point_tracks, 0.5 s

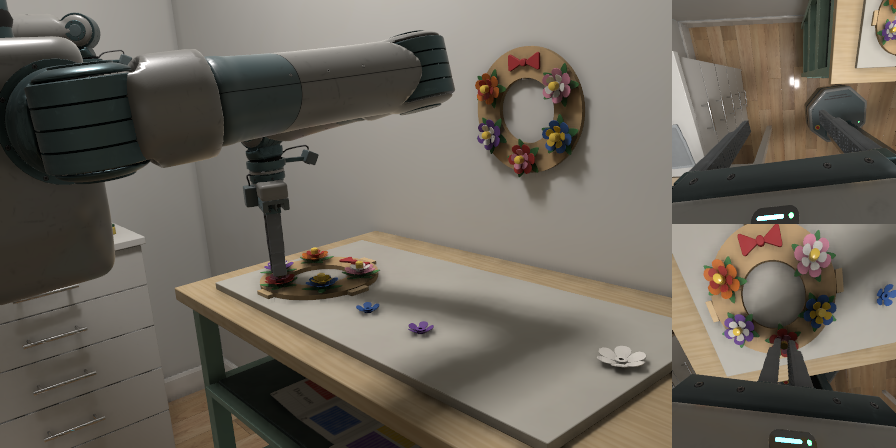R -107 80 1160, 9 97 23, 26 20 -95, 13. L -508 -149 1360, 9 97 23, 67 11 -73, 128. Base. Camera 401, -9 -97 -23
0: (269.7, 203.2, 1.132)
1: (275.8, 264.1, 1.176)
2: (278.8, 268.8, 1.144)
10: (90.9, 98.4, 1.333)
11: (115.1, 155.5, 1.306)
12: (88.1, 153.4, 1.415)
base: (0.000, 0.000, 0.000)

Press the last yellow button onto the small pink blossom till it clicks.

0: (270.6, 208.7, 1.134)
1: (277.2, 270.1, 1.172)
2: (279.1, 273.2, 1.152)
10: (90.8, 98.4, 1.332)
11: (114.9, 155.5, 1.306)
12: (88.0, 153.4, 1.414)
